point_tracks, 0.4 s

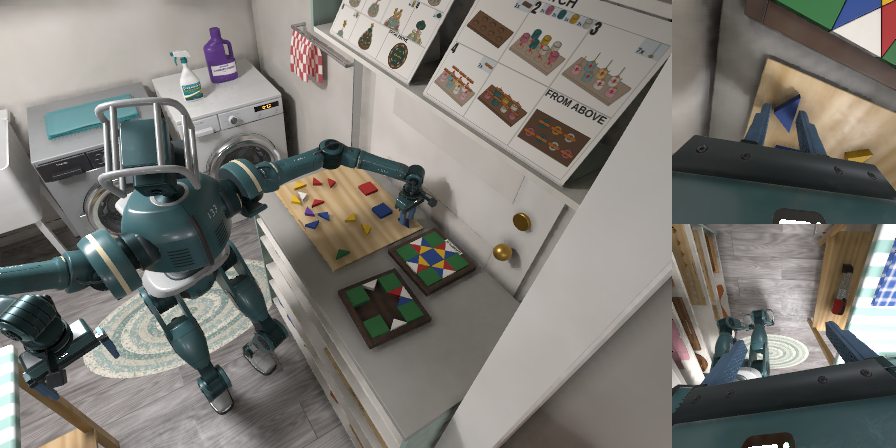R -509 300 803, 0 70 71, -70 51 -50, 110. L 269 -20 1512, -1 69 72, -77 45 -45, 36. Base. Camera 1099, 0 -70 -72
0: (53.6, 342.5, 0.718)
1: (114.9, 349.7, 0.836)
2: (49.4, 394.5, 0.771)
10: (410.3, 194.2, 1.425)
11: (400.6, 221.1, 1.499)
12: (410.8, 214.5, 1.524)
base: (0.000, 0.000, 0.000)

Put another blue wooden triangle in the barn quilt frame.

0: (53.6, 342.4, 0.718)
1: (114.9, 349.7, 0.836)
2: (49.4, 394.4, 0.771)
10: (410.3, 194.2, 1.425)
11: (401.5, 220.5, 1.501)
12: (410.0, 215.0, 1.522)
